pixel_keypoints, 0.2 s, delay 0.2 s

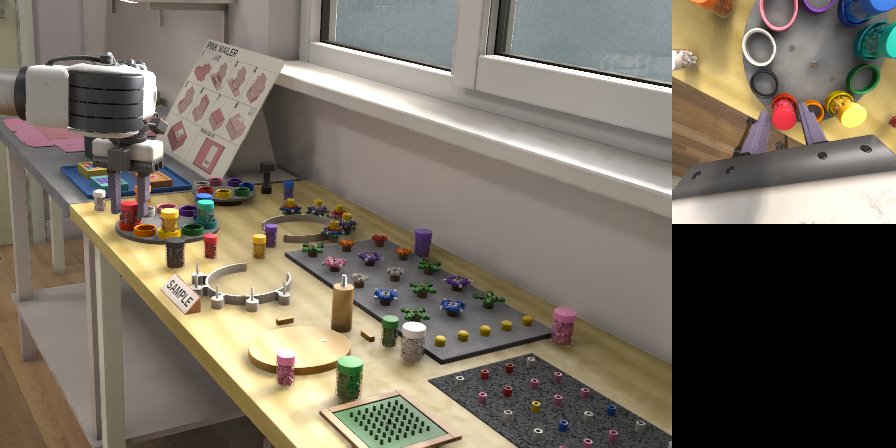R -361 -28 1469, -5 95 31, 97 12 -20, 39. Base. Camera 488, 5 -95 -31

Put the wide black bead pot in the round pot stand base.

R293357495
